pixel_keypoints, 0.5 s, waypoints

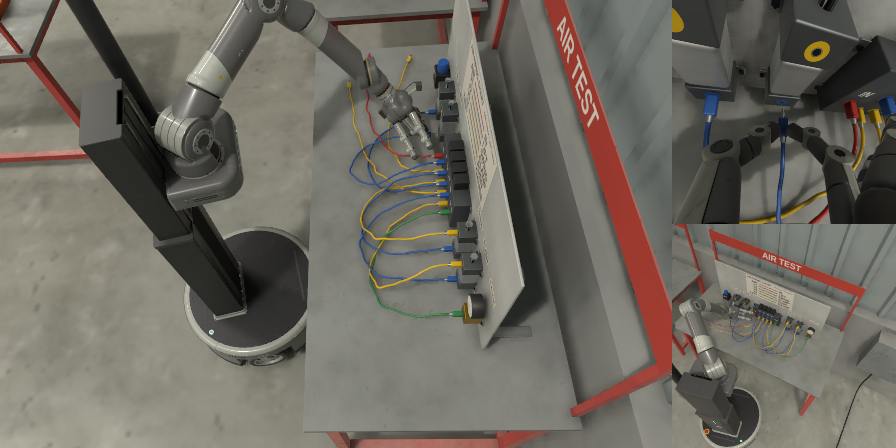R 289 -310 1651, 70 54 46, -10 71 -69, 6, tips 0 -16 175, 30 126 155, 0 13 178, -30 125 157. Base. Camera 1368, -8 -49 -87

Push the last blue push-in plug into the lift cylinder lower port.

R566324500589357498590361502t500529484i500500500m500455470r500503497 B500500500
